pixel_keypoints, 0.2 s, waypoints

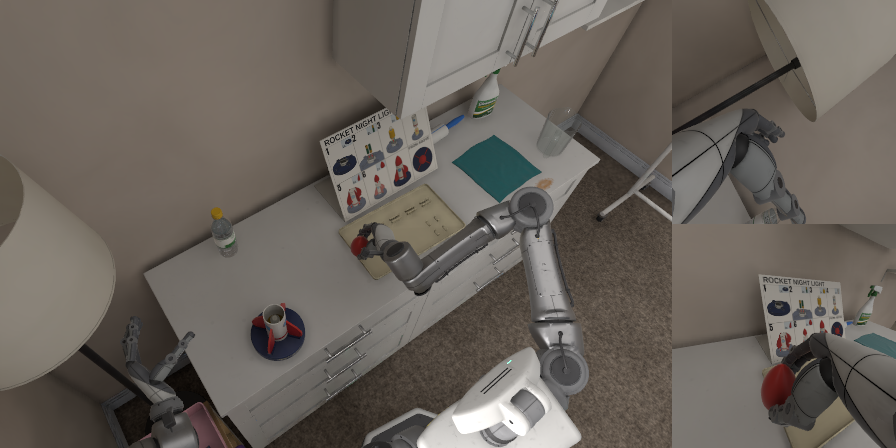R 76 64 1397, -47 36 81, 17 -86 48, 48, tips 13 18 134, 26 81 135, 7 82 135, -11 47 60. L -374 227 1016, 23 -89 40, 97 22 -8, 104, tips 9 10 133, 25 -112 135, 7 -113 135, -11 -113 131. Base. Camera 1333, 2 -56 -83

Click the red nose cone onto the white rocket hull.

R533521470510555473511531469t503537490i498481496m499483495r500500500 L304742500t500500500i500500500m500500500 B500500500
